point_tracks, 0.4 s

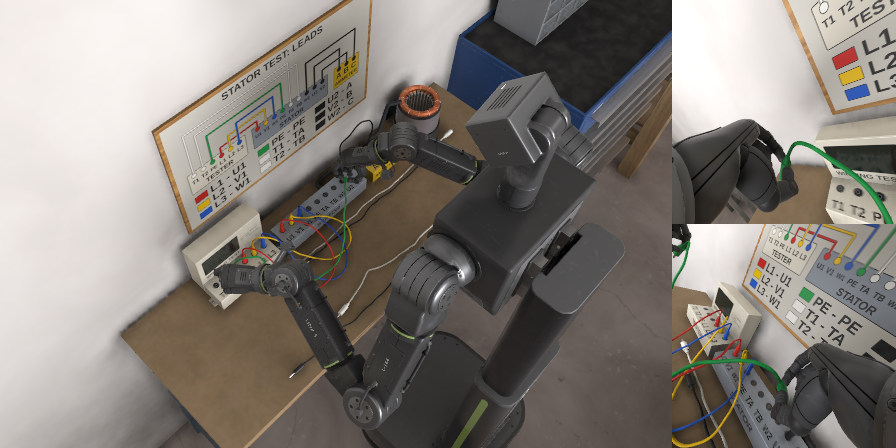R 23 -110 1670, -23 62 75, -93 -36 1, 1, tips 14 29 91, 15 49 92, 5 38 53, -9 35 47, -18 35 43. L -242 122 1496, -36 24 90, 93 19 32, 2, tips 15 -29 91, 15 -48 92, 5 -38 52, -9 -35 47, -18 -35 43. Base. Camera 2383, 1 -53 -85
0: (356.1, 146.0, 1.580)
1: (347.9, 180.9, 1.670)
2: (340.1, 177.9, 1.670)
3: (0.014, 0.029, 0.091)
4: (0.015, 0.049, 0.092)
5: (0.005, 0.038, 0.053)
6: (-0.009, 0.035, 0.047)
7: (-0.018, 0.035, 0.043)
10: (240.7, 267.8, 1.387)
11: (233.0, 277.8, 1.499)
12: (223.6, 276.2, 1.492)
13: (0.015, -0.029, 0.091)
14: (0.015, -0.048, 0.092)
15: (0.005, -0.038, 0.052)
16: (-0.009, -0.035, 0.047)
17: (-0.018, -0.035, 0.043)
base: (0.000, 0.000, 0.000)

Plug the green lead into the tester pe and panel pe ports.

0: (333.6, 141.8, 1.592)
1: (325.1, 185.3, 1.654)
2: (317.5, 182.7, 1.655)
3: (0.018, 0.052, 0.075)
4: (0.020, 0.027, 0.075)
10: (236.1, 256.5, 1.410)
11: (233.0, 253.3, 1.528)
12: (224.3, 253.6, 1.522)
13: (0.018, -0.052, 0.074)
14: (0.020, -0.028, 0.076)
17: (-0.018, -0.035, 0.042)
